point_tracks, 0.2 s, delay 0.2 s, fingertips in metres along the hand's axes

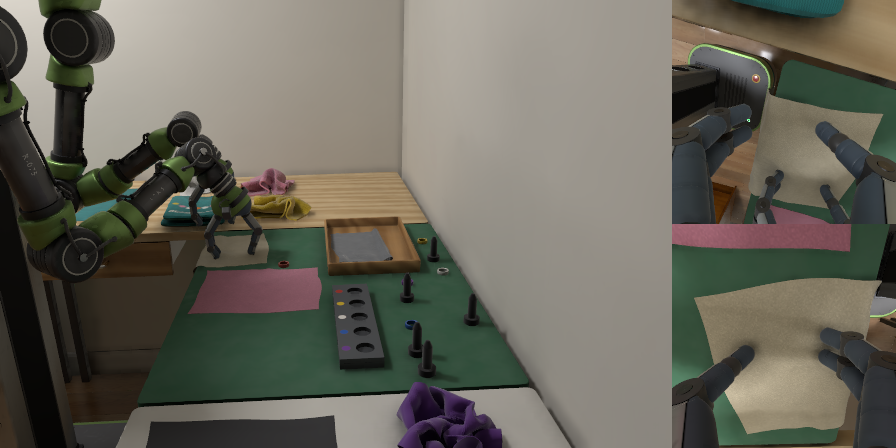R -238 60 1340, 1 94 33, -99 5 -11, 63, tips 0 -38 145, 12 42 147, -12 41 147. L -305 -14 1437, -7 94 32, 97 -1 23, 62, tips 0 40 145, 12 -39 147, -12 -39 147. Base. Camera 509, -2 -94 -33
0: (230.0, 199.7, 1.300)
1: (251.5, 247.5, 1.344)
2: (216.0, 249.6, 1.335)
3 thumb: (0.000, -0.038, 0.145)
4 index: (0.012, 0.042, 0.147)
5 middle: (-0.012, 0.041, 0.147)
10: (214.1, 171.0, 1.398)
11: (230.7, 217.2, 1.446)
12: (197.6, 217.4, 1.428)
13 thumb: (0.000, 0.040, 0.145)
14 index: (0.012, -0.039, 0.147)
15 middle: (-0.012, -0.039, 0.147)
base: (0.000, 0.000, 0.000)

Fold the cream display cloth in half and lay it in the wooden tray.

0: (236.3, 199.7, 1.303)
1: (254.6, 247.5, 1.347)
2: (225.9, 249.4, 1.339)
3 thumb: (0.000, -0.029, 0.144)
4 index: (0.012, 0.034, 0.146)
5 middle: (-0.012, 0.034, 0.146)
10: (221.0, 171.1, 1.401)
11: (239.4, 216.5, 1.449)
12: (206.5, 218.1, 1.432)
14 index: (0.012, -0.039, 0.146)
15 middle: (-0.012, -0.039, 0.146)
